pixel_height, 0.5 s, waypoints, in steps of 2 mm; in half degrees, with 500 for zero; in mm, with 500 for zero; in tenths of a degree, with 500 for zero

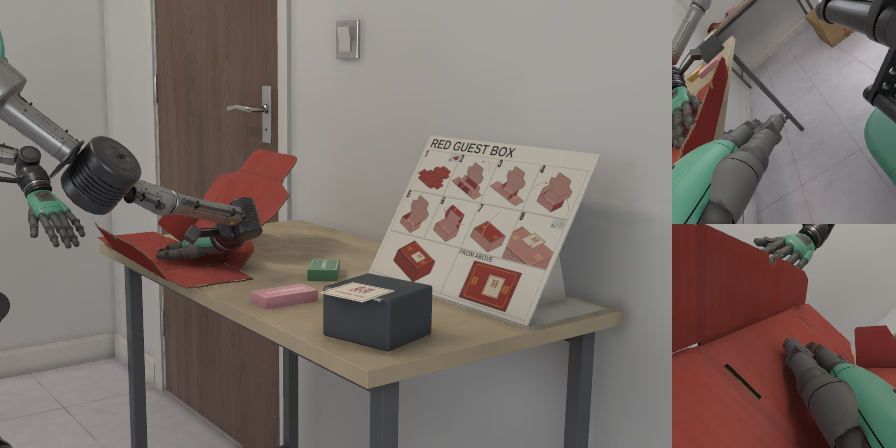R -285 440 1704, -21 95 23, -67 -31 68, 31, tips 55 104 74, 27 145 95, -2 154 100, -18 146 96, -40 123 85. L -624 411 1867, 8 99 -10, -61 13 78, 30, tips 56 -104 74, 26 -143 97, 5 -153 102, -17 -142 102, -39 -123 85. Base. Camera 1146, 0 18 98, 100 -1 0

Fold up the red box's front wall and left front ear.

R188290347493498496484i501497503m508481518r502497503l500499500 L048252367500501500501m500500500r499497496l500500501 B500500500
